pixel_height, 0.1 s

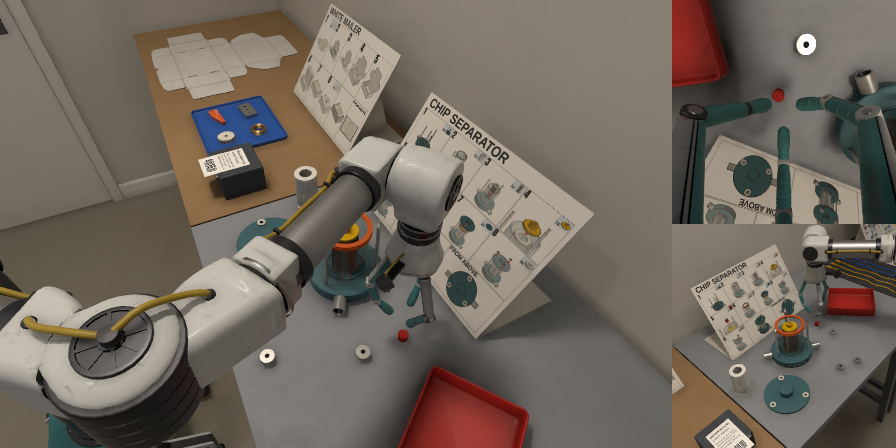R 110 621 389, 1 100 0, -38 0 93, 33, tips 0 -23 199, 20 11 199, -21 11 200. Base. Camera 705, -1 72 70, 100 1 0

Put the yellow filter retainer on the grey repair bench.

R398276156500500500501t500500500i499500500m500500500 B500500500
